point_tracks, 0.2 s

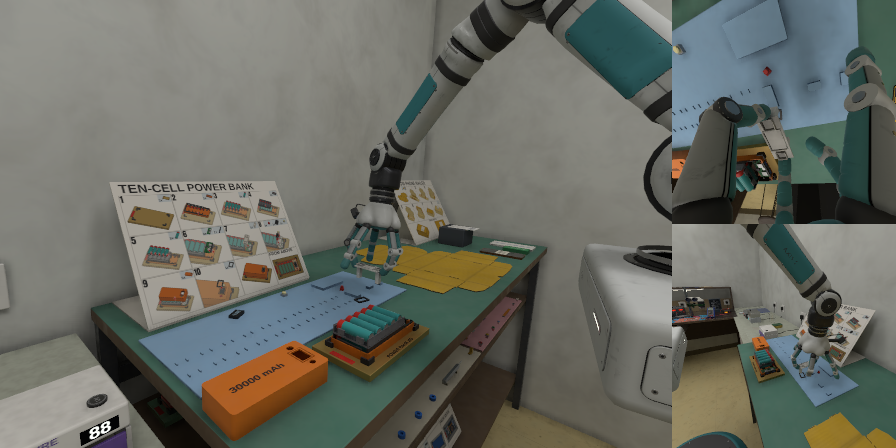R 84 98 786, -15 99 3, 92 15 -36, 63, tips 0 -39 147, 100 -33 140, 22 30 146, -24 35 147, -100 -33 139. Base. Camera 305, 3 -99 -16
0: (378.2, 214.4, 0.782)
1: (354.0, 260.8, 0.801)
2: (387.4, 267.7, 0.771)
3: (0.000, -0.039, 0.147)
4: (0.100, -0.033, 0.140)
5: (0.022, 0.030, 0.146)
6: (-0.024, 0.035, 0.147)
7: (-0.100, -0.033, 0.139)
base: (0.000, 0.000, 0.000)

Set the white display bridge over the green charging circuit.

0: (386.3, 217.9, 0.729)
1: (363.2, 268.2, 0.744)
2: (393.2, 274.5, 0.719)
3: (0.000, -0.035, 0.146)
5: (0.021, 0.030, 0.146)
6: (-0.022, 0.029, 0.145)
7: (-0.100, -0.032, 0.139)
